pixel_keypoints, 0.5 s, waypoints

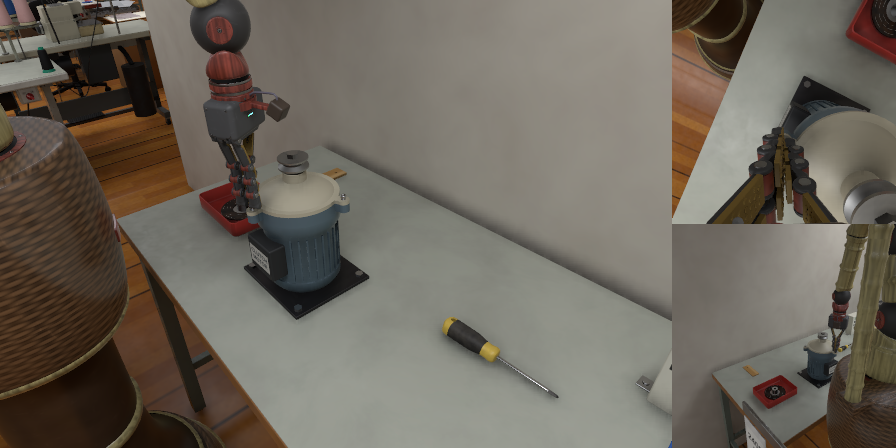R -148 -47 809, 4 83 56, 39 -53 75, 0. Base. Camera 623, -5 -83 -55

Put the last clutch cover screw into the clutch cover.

R404363502408461510420460492 B500500500
